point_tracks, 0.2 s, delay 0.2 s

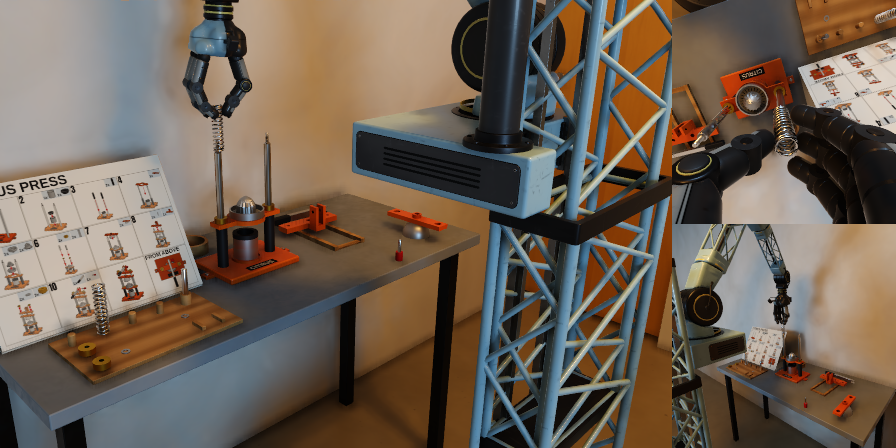R -249 -246 1417, -7 95 32, -90 7 -42, 19, tips 0 -21 175, 30 15 177, 0 22 178, -30 16 177. Base. Camera 629, 1 -94 -34
0: (217.0, 46.8, 1.380)
1: (225.4, 105.7, 1.426)
2: (206.9, 105.8, 1.409)
3: (0.000, -0.021, 0.175)
4: (0.030, 0.015, 0.177)
5: (0.000, 0.022, 0.178)
6: (-0.030, 0.016, 0.177)
base: (0.000, 0.000, 0.000)

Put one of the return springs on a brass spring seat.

0: (216.8, 51.5, 1.382)
1: (221.4, 110.2, 1.425)
2: (210.6, 110.2, 1.415)
3: (0.000, -0.017, 0.174)
5: (0.000, 0.016, 0.176)
